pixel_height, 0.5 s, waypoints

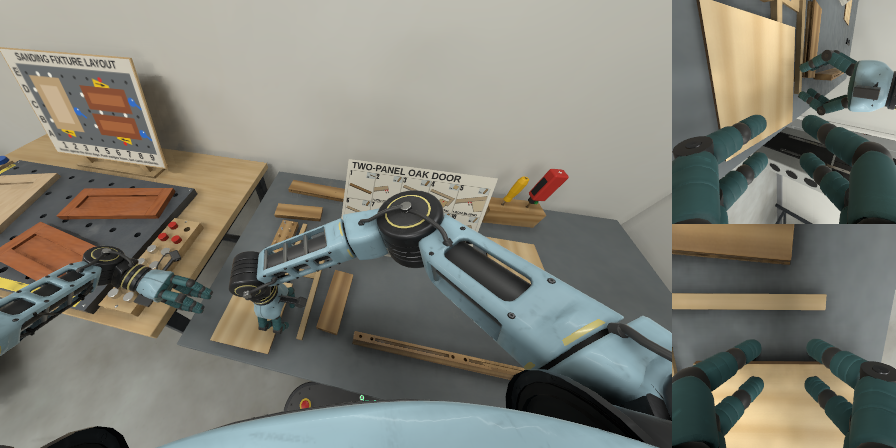R -141 611 188, 10 100 -2, -20 0 -98, 36, tips 19 -26 131, 19 26 131, -19 26 131, -19 -26 131. L -337 562 203, 85 49 -18, 48 -87 -11, 28, tips 19 22 131, 19 -22 131, -19 -22 131, -19 22 131. Base. Camera 669, 0 78 63, 100 0 0

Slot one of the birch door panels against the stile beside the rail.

R283314037500502500499t500501500i500501500m500500500 L202300105500500499501t500500500i500500500m500500500r500500500 B500500500
